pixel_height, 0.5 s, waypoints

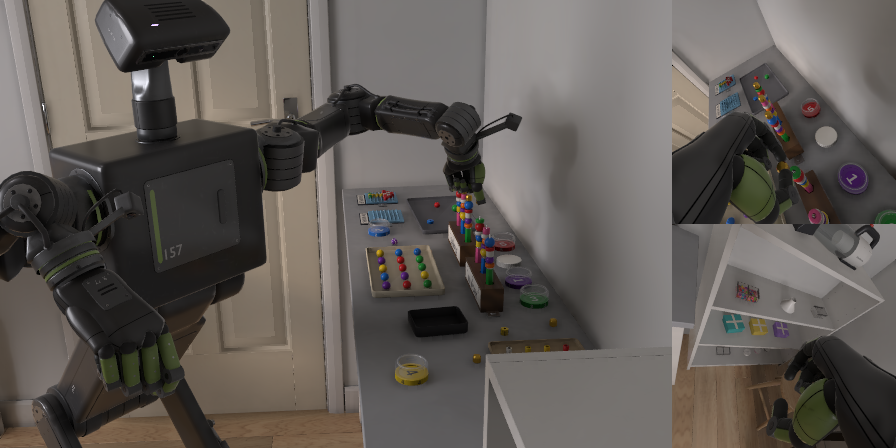R -218 420 675, 1 100 0, 82 -1 -57, 13, tips 17 27 106, 18 67 107, 7 44 74, -10 40 66, -21 39 60. L 276 481 1444, 24 97 -2, -3 -1 -100, 3, tips 17 -33 106, 18 -58 108, 7 -44 68, -10 -41 61, -22 -40 55. Base. Camera 660, -1 34 94, 100 4 0

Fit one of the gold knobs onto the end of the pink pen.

R142393239500500500501t500499500i500500500m500500500r500501500l500500500 L479203174500494500497t500499499i500503499m500500500r500500500l500500500 B500500500
